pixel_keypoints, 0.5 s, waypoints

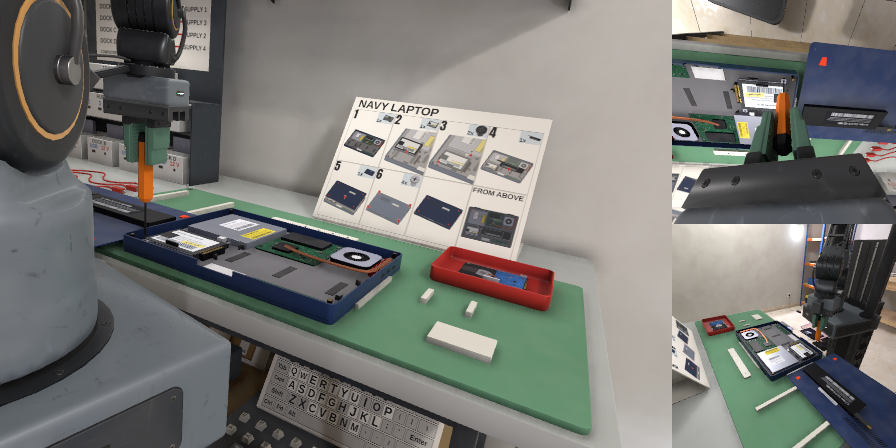R -263 -98 624, -12 96 27, -97 -17 16, 18. Base. Camera 257, 12 -96 -27

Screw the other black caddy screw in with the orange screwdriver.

R308258497317393521299394474 B500500500
